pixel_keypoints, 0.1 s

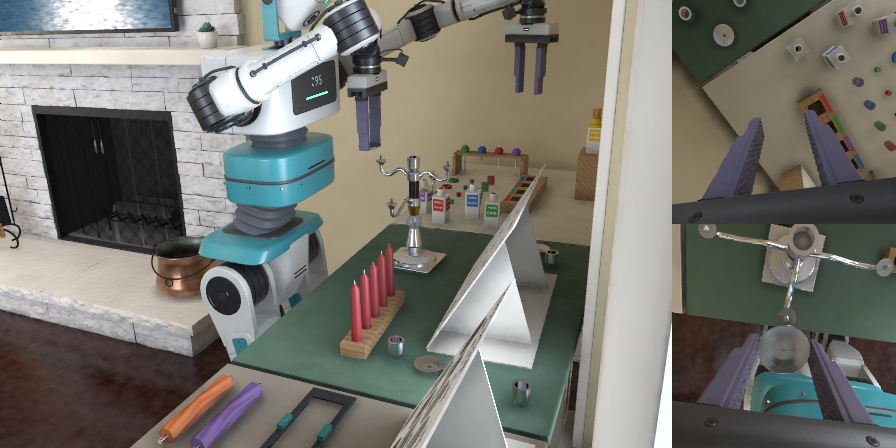R 82 -196 1570, 5 94 34, -45 32 -83, 55. L 507 -356 1714, 5 94 34, -65 -23 73, 46. Base. Camera 1426, -5 -94 -34

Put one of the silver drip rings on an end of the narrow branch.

R533304499540374497529383501 B500500500
